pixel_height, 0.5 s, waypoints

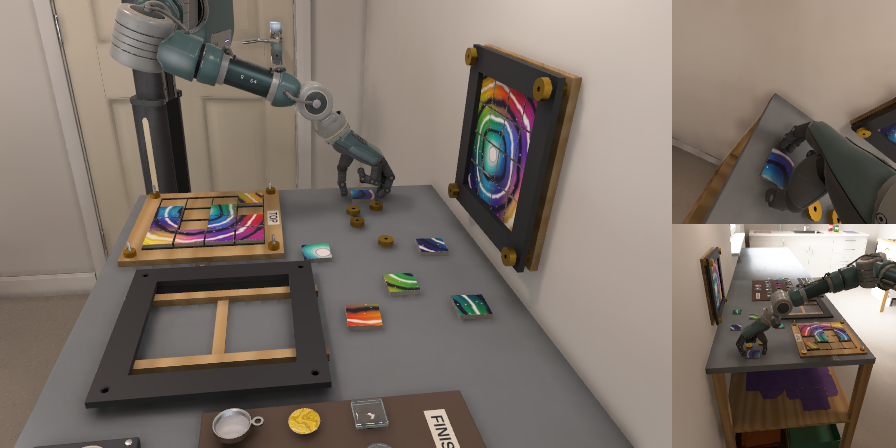R 65 433 1003, 1 100 1, 100 -1 5, 62, tips 15 8 124, 24 85 125, 6 85 125, -10 40 66, -21 39 59. Base. Camera 452, 1 46 89, 100 -2 0

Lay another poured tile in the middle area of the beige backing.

R361192013500500500489t500506500i500491500m500492500r500500500l500500500 B500500500
